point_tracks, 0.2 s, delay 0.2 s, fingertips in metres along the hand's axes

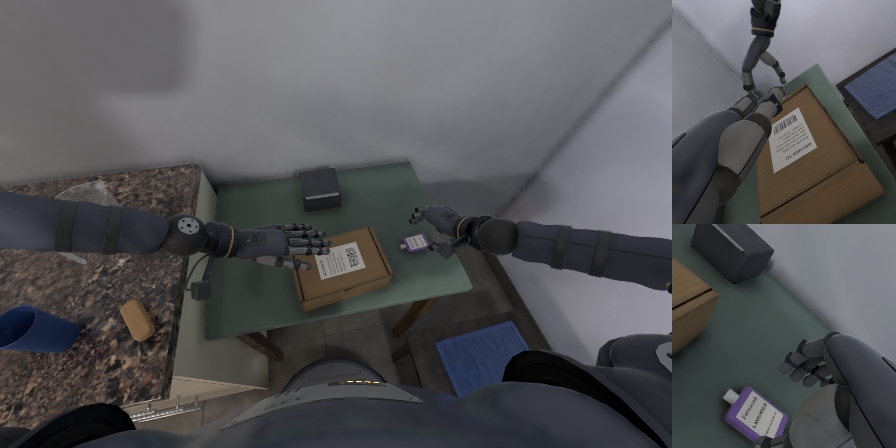R 233 29 704, -12 45 88, -41 -84 37, 65, tips 15 7 125, 21 87 125, 4 87 125, -12 88 122, -28 89 109. L -108 96 582, 26 53 81, -93 36 7, 29, tips 56 -104 74, 27 -144 96, 5 -151 105, -18 -145 97, -40 -123 85. Base. Head -6 56. Camera 670, 0 -56 -83
0: (442.2, 212.2, 0.598)
1: (429.0, 247.2, 0.688)
2: (412.5, 220.7, 0.719)
3 thumb: (0.015, 0.007, 0.125)
4 index: (0.021, 0.087, 0.125)
5 middle: (0.004, 0.087, 0.125)
6 ring: (-0.012, 0.088, 0.122)
7 little: (-0.028, 0.089, 0.109)
10: (260.8, 240.5, 0.485)
11: (277.4, 269.2, 0.584)
12: (297.1, 261.8, 0.580)
13 thumb: (0.056, -0.104, 0.074)
14 index: (0.027, -0.144, 0.096)
15 middle: (0.005, -0.151, 0.105)
16 ring: (-0.018, -0.145, 0.097)
17 little: (-0.040, -0.123, 0.085)
base: (0.000, 0.000, 0.000)
head: (-0.106, 0.977)

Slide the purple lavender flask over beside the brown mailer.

0: (435.4, 205.6, 0.617)
1: (426.3, 245.2, 0.693)
2: (412.6, 220.1, 0.738)
3 thumb: (0.015, 0.006, 0.124)
10: (260.8, 240.4, 0.485)
11: (277.3, 269.1, 0.584)
12: (297.1, 261.7, 0.581)
13 thumb: (0.055, -0.104, 0.075)
15 middle: (0.005, -0.154, 0.102)
16 ring: (-0.018, -0.145, 0.098)
head: (-0.109, 0.977)
